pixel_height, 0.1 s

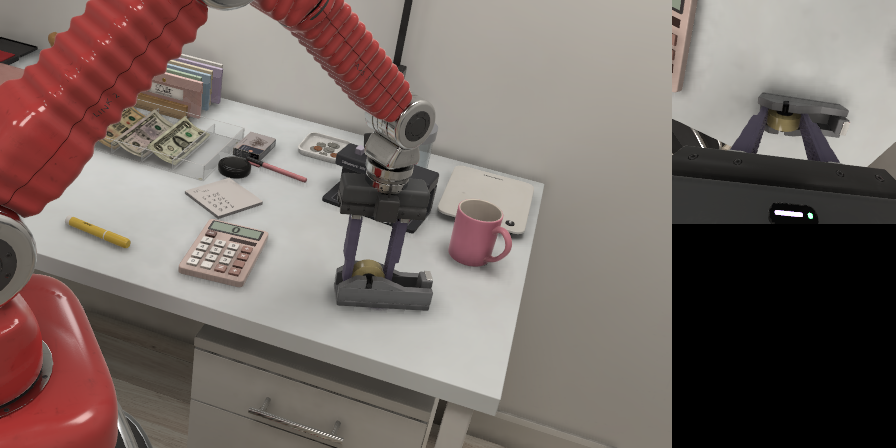R 158 739 1088, -1 100 -2, 99 1 10, 53. Camera 784, 8 51 85, 99 -14 0

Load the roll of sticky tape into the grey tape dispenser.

R366274045501500499517
